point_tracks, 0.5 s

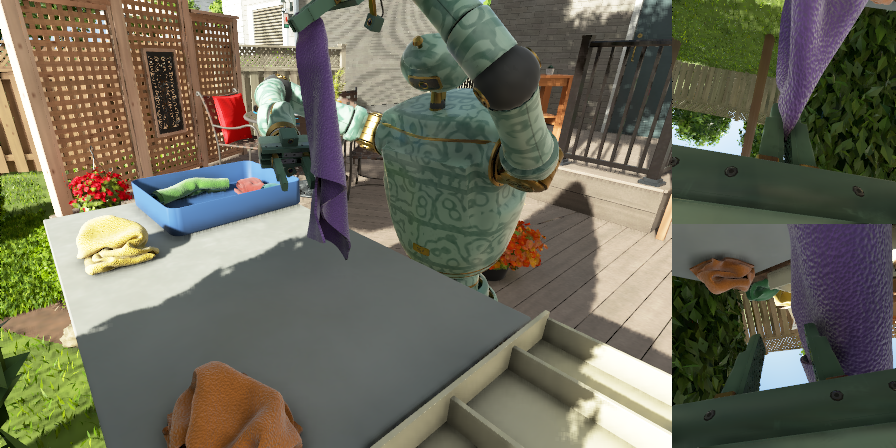R -71 -78 724, 29 72 -63, 95 -11 31, 41. L -58 -314 603, -73 67 -16, 49 34 -80, 3. Base. Camera 1232, 1 -92 -39
0: (284.0, 143.4, 0.800)
1: (280.8, 182.5, 0.715)
2: (312.9, 180.1, 0.733)
10: (353.2, -22.8, 0.622)
11: (300.9, 20.4, 0.594)
12: (294.7, 21.6, 0.613)
base: (0.000, 0.000, 0.000)

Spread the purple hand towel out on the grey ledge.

0: (295.6, 141.9, 0.806)
1: (293.8, 180.2, 0.720)
2: (325.3, 178.0, 0.739)
10: (353.2, -22.8, 0.622)
11: (300.6, 20.6, 0.594)
12: (294.8, 21.6, 0.612)
